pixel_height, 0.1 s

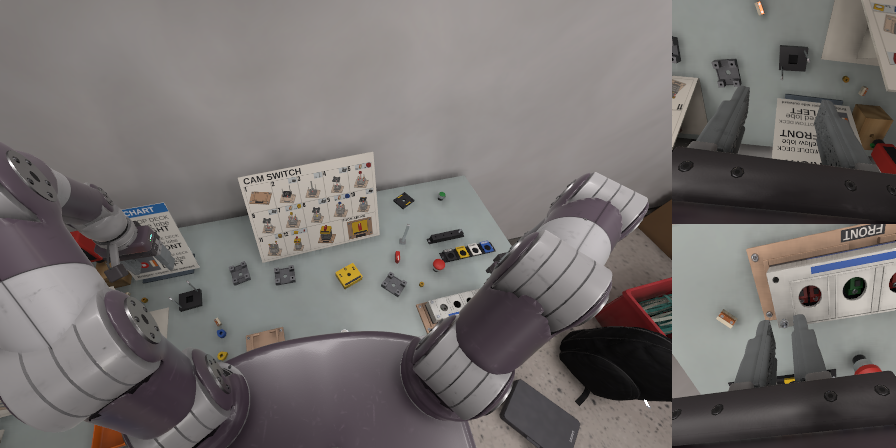R 461 803 336, 1 100 0, -97 1 -23, 20. L -426 613 306, 0 100 1, -98 0 -18, 64. Base. Camera 891, 0 82 57, 100 0 0

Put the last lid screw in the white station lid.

R497276101 L152264277500500500500 B500500500
